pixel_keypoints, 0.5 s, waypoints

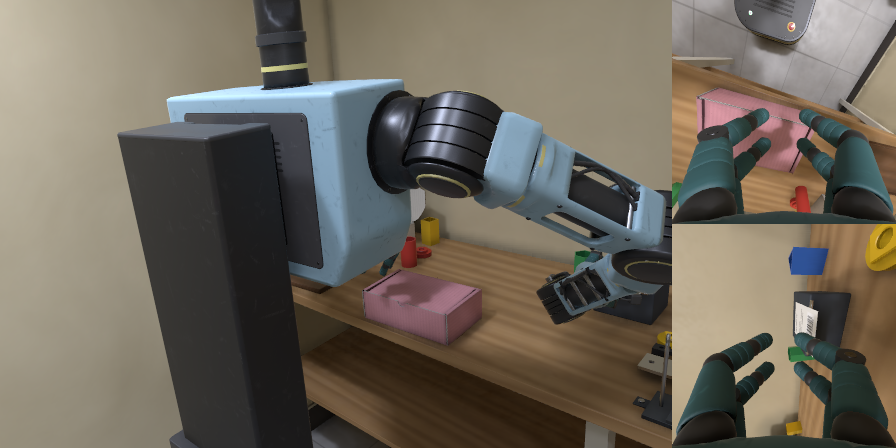R 549 103 1063, 72 -12 68, -2 98 19, 22, tips 18 -19 131, 19 19 131, -19 19 131, -19 -19 131. L 86 88 1146, 11 93 34, -89 -6 46, 30, tips 18 23 131, 19 -23 131, -19 -23 131, -19 23 131. Base. Camera 1410, -10 -95 -31

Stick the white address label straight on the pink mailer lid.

R755618547779585543777613543t500501500i500500500m500500500r500500500 L534481500527558501551561499t500500500i500500500m500499500r500500500 B500500500
